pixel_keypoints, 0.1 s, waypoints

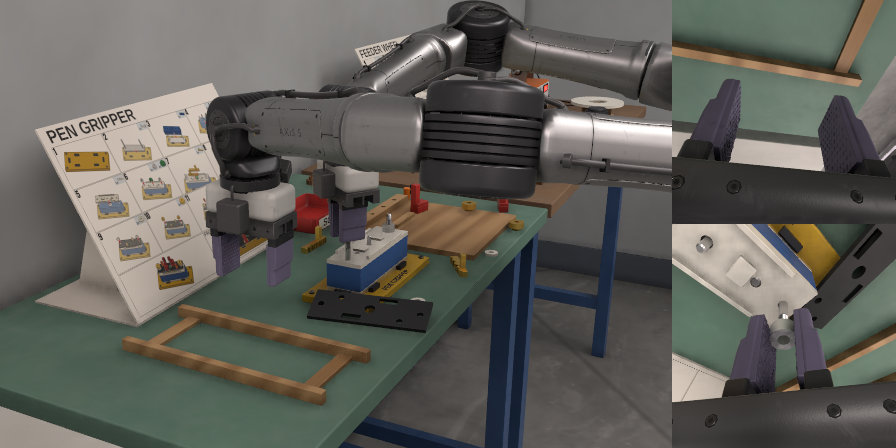R 17 8 1249, 0 95 32, 46 28 -84, 18. L -99 52 1032, 0 95 32, 88 15 -45, 62. Base. Camera 518, 0 -95 -32

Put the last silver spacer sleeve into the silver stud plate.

R510402504505517502516527505 L413418500446570501390553501 B500500500
